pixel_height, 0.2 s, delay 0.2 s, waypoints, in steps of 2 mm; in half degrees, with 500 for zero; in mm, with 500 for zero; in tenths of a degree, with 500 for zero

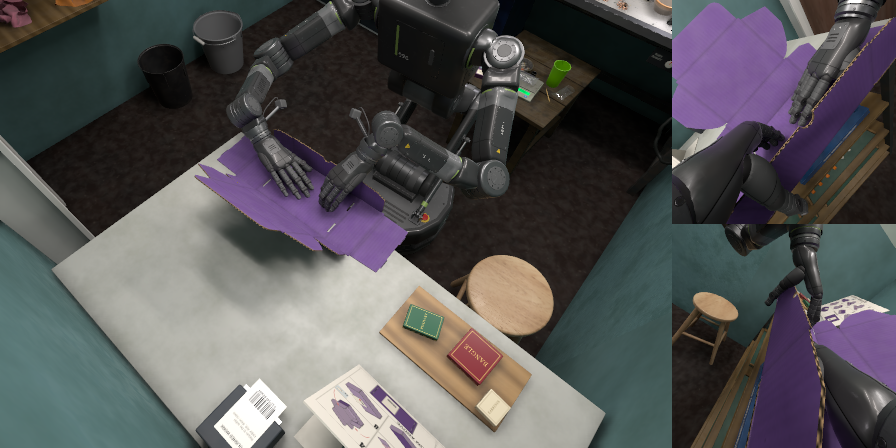R -111 979 716, 16 97 -19, 65 -25 -72, 29, tips 56 104 74, 27 143 98, 4 153 103, -17 143 100, -39 121 88. L 33 930 641, -4 100 -3, 84 5 54, 91, tips 16 5 125, 21 -101 125, 4 -101 125, -13 -102 122, -28 -101 104. Base. Camera 1804, 2 86 51, 100 -2 0

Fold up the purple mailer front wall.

R277157445504498503491t500500500i500500500m501487512r500501500l499502497 L339195430504501495501t500500500i500499500m500498501r500500500l500500500 B500500500
